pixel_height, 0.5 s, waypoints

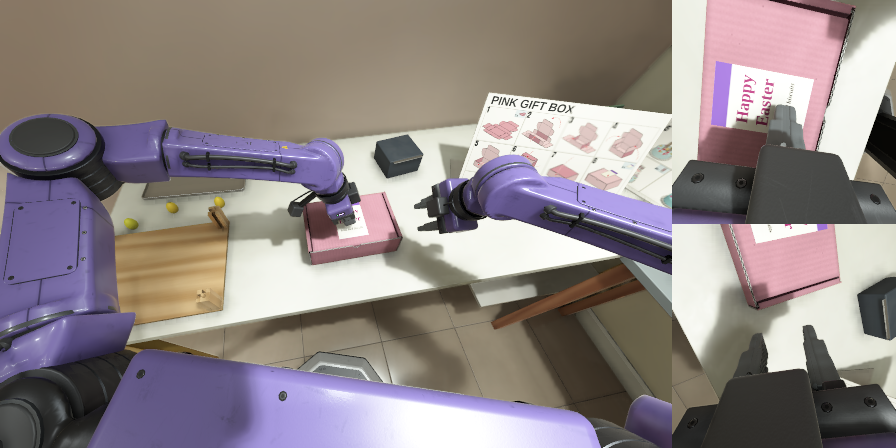R 197 456 324, -24 89 39, -10 -42 90, 40. L 32 505 351, 30 95 9, 19 3 -98, 0. Base. Head 7 56. Camera 617, 0 83 56, 100 0 0

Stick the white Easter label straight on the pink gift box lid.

R423215160500500499500 L348228081499500500501 B500500500 E499500
